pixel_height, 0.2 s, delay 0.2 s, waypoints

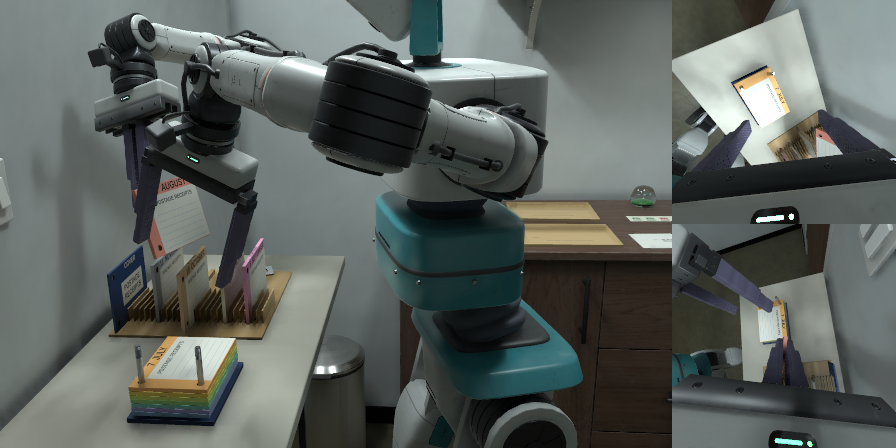R -291 255 995, 10 88 -46, -90 28 34, 5. L -213 301 876, -31 93 21, -86 -37 35, 122. Base. Camera 505, -1 29 96, 100 3 0

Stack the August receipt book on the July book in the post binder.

R135196275482534466495 L186212258516527532500 B500500500
